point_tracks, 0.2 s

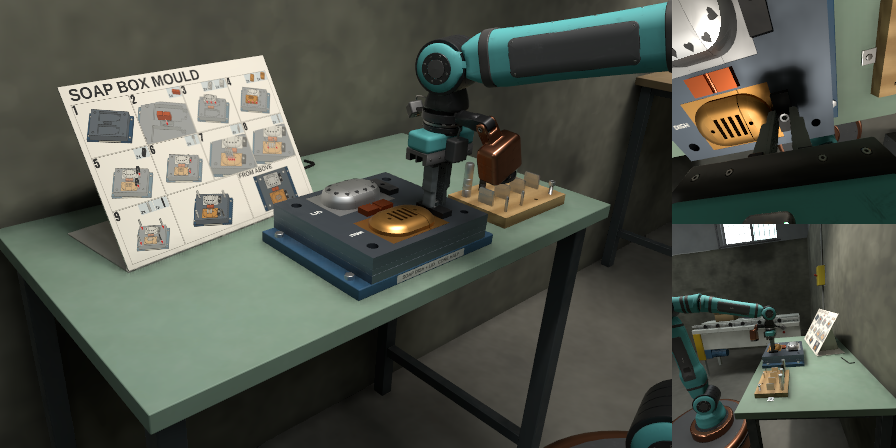R 167 -44 1107, -4 91 42, 77 -24 59, 17. Camera 1332, 3 -91 -42
0: (441.2, 128.2, 1.057)
1: (426.2, 199.2, 1.097)
2: (441.1, 194.5, 1.118)

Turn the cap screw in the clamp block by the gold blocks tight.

0: (441.2, 128.5, 1.057)
1: (426.6, 199.6, 1.096)
2: (440.8, 194.5, 1.119)
